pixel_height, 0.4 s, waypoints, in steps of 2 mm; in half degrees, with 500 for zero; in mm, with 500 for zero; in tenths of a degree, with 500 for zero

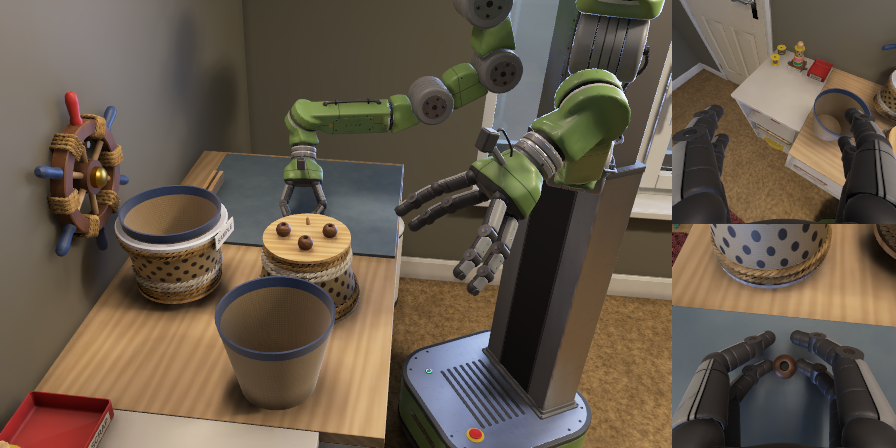R -67 775 1257, 0 77 -64, -100 0 0, 15, tips 19 -16 145, 18 15 145, -18 21 146, -18 -21 146. L 136 437 661, -73 62 -29, -37 0 93, 126, tips 18 74 147, 18 -74 147, -18 -74 147, -18 74 147. Base. Camera 1613, 1 53 85, 100 -2 0

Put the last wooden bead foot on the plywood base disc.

R301210437499503501499t500500500i500499500m500495498r500505498 L437243588500500500500 B500500500
